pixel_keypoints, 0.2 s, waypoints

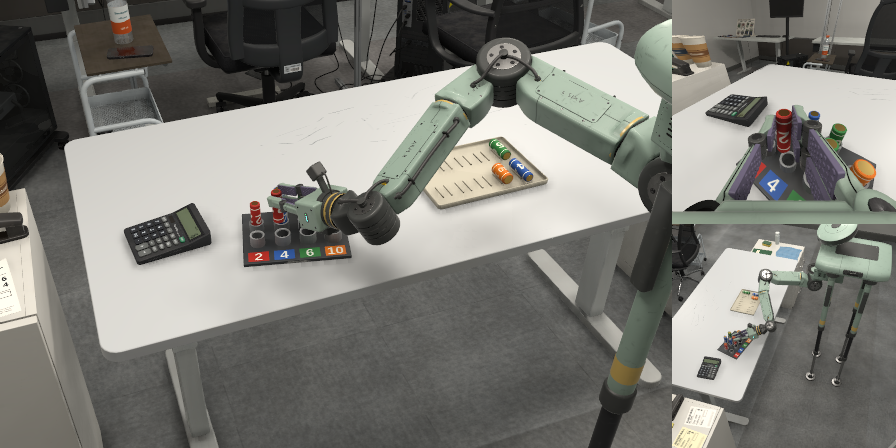R -102 -47 1441, -67 -15 72, 71 -43 57, 19. Base. Camera 956, -1 -80 -61

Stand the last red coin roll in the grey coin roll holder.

R472488505424476505436465501 B500500500
